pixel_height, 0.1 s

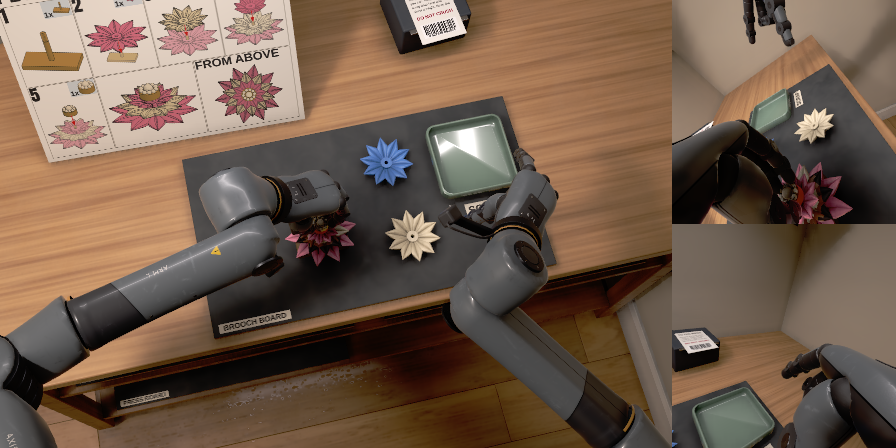R 239 1103 442, -18 89 41, 69 -19 70, 71, tips 17 -13 122, 29 105 124, 6 44 75, -13 40 67. L -9 1193 426, 4 100 2, -87 4 -49, 17, tips 16 -30 123, 25 -63 124, 6 -62 124, -13 -41 60. Camera 1280, 1 94 33, 100 -1 0

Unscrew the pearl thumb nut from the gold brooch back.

R497189177500500500499t500500500i500500500m500499500r500500500 L320222085500453500485t501496499i500503499m500501499r500500500
